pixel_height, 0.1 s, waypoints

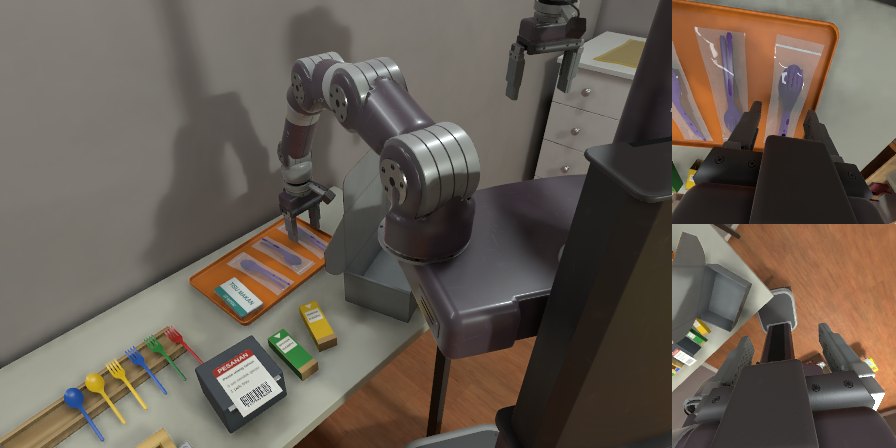R 357 370 866, 0 100 0, 98 0 21, 94. L -119 758 962, 1 100 -1, 72 0 69, 62. Base. Camera 796, -3 61 79, 100 5 0

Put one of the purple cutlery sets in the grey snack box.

R538087426500500500500 L303232029501501500500 B500500500
